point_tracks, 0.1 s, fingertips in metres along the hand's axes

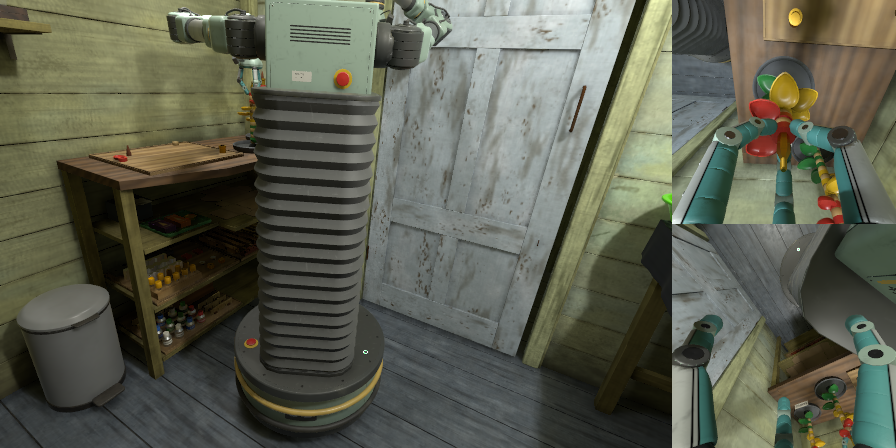R 110 -530 1136, -6 92 39, -100 -7 1, 142, tips 0 -82 147, 71 41 147, -71 41 147. L -352 -551 1442, -6 92 39, -100 -4 -8, 20, tips 0 16 146, 15 -9 146, -18 -10 146. Base. Camera 1117, 6 -92 -39
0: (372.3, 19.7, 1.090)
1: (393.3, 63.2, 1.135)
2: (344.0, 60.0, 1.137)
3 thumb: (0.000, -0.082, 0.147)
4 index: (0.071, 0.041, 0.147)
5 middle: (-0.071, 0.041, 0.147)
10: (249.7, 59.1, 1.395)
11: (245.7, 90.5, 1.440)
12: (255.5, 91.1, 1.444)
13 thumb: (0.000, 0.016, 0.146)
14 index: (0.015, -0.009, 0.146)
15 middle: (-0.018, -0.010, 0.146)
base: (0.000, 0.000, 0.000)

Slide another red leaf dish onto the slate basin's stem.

0: (372.3, 19.7, 1.089)
1: (393.2, 63.2, 1.135)
2: (343.9, 60.0, 1.137)
10: (249.6, 59.3, 1.394)
11: (245.8, 90.7, 1.438)
12: (255.3, 91.4, 1.442)
13 thumb: (0.000, 0.018, 0.146)
15 middle: (-0.018, -0.011, 0.146)
